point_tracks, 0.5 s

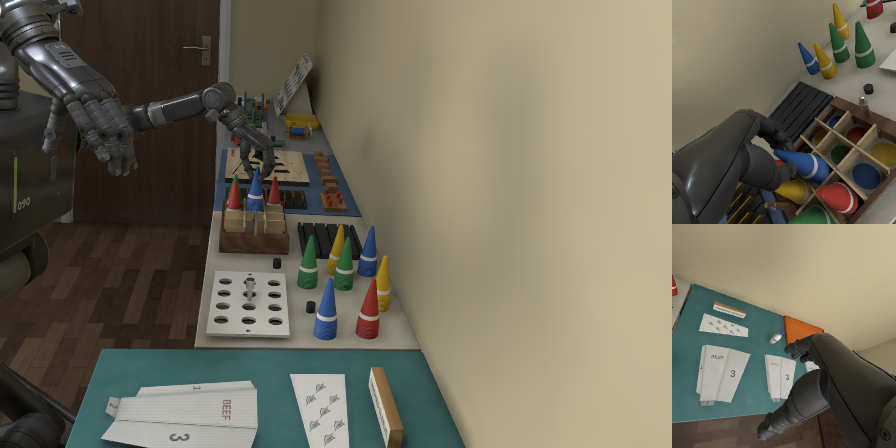R -314 -89 786, -10 92 38, 94 21 -26, 96, tips 15 -12 123, 21 106 124, 4 106 125, -13 107 122, -28 104 102. L -211 -131 1648, -4 93 37, -98 -11 15, 12, tips 15 -34 124, 24 -60 125, 7 -61 125, -10 -43 56, -22 -42 51. Base. Camera 680, 10 -92 -38
0: (82.0, 55.5, 0.740)
1: (49.6, 144.4, 0.801)
2: (126.4, 160.7, 0.770)
3: (0.015, -0.012, 0.123)
4: (0.021, 0.106, 0.124)
5: (0.004, 0.106, 0.125)
6: (-0.013, 0.107, 0.122)
7: (-0.028, 0.104, 0.102)
10: (255.5, 129.4, 1.604)
11: (250.0, 173.2, 1.651)
12: (261.5, 174.3, 1.646)
13: (0.015, -0.034, 0.124)
14: (0.024, -0.060, 0.125)
15: (0.007, -0.061, 0.125)
16: (-0.010, -0.043, 0.056)
17: (-0.022, -0.042, 0.051)
base: (0.000, 0.000, 0.000)

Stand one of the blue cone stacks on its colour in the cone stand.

0: (82.1, 55.5, 0.740)
1: (49.7, 144.3, 0.801)
2: (126.5, 160.8, 0.770)
10: (252.2, 143.3, 1.612)
11: (250.2, 186.5, 1.661)
12: (257.4, 187.0, 1.657)
13: (0.015, -0.044, 0.121)
14: (0.023, -0.054, 0.123)
15: (0.007, -0.055, 0.123)
16: (-0.010, -0.042, 0.056)
17: (-0.021, -0.041, 0.051)
